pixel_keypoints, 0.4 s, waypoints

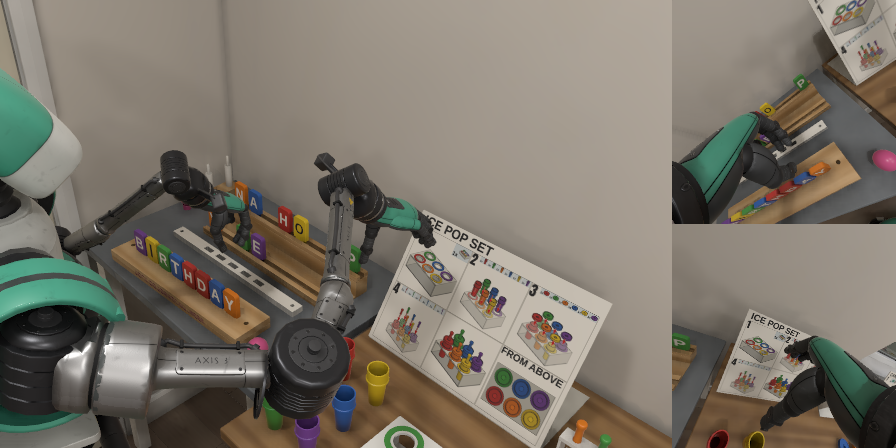R 101 40 1206, 3 74 67, 87 -34 35, 96, tips 15 -12 123, 21 106 124, 4 106 125, -13 107 122, -28 104 102. L -215 38 1365, -4 84 54, -69 37 -62, 25, tips 15 -27 124, 24 -67 126, 6 -67 125, -10 -40 66, -22 -39 60. Base. Camera 993, 2 -84 -54

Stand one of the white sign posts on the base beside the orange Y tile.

R556453504526547503580513503 L392450504384532502404518504t500500500r500500500l501500500 B522573407
